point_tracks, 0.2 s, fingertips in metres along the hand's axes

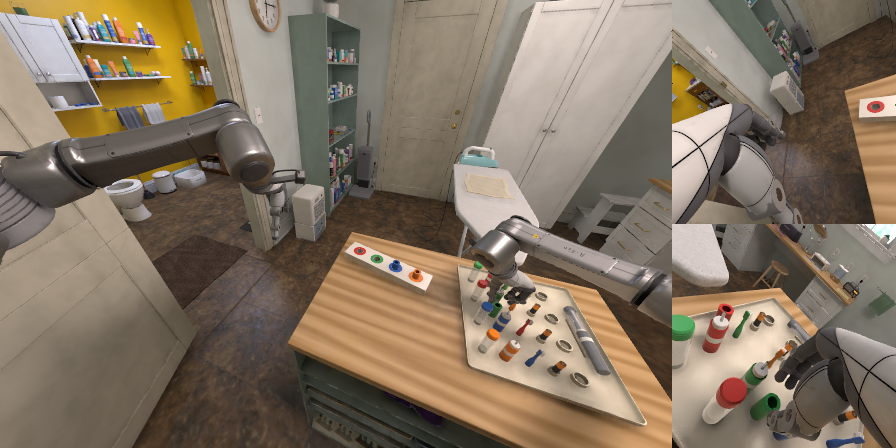R 504 227 685, 1 82 57, 100 1 -4, 35, tips 14 25 134, 25 76 136, 7 76 136, -11 43 71. L -143 -10 583, 0 82 57, 8 57 -82, 104, tips 9 10 133, 25 -112 135, 6 -113 135, -11 -113 131. Base. Camera 661, 0 -82 -57
0: (517.7, 269.7, 0.617)
1: (490.8, 297.1, 0.686)
2: (509.2, 297.5, 0.684)
3 thumb: (0.014, 0.025, 0.134)
4 index: (0.025, 0.076, 0.136)
5 middle: (0.007, 0.076, 0.136)
6 ring: (-0.011, 0.043, 0.071)
10: (272.8, 175.9, 0.515)
11: (277.0, 233.7, 0.532)
12: (282.6, 207.2, 0.634)
13 thumb: (0.009, 0.010, 0.133)
14 index: (0.025, -0.112, 0.135)
15 middle: (0.006, -0.113, 0.135)
16 ring: (-0.011, -0.113, 0.131)
base: (0.000, 0.000, 0.000)

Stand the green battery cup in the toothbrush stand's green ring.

0: (517.0, 270.9, 0.618)
1: (490.3, 298.1, 0.688)
2: (508.8, 298.7, 0.685)
10: (272.6, 175.9, 0.515)
11: (276.9, 233.7, 0.532)
12: (282.5, 207.2, 0.634)
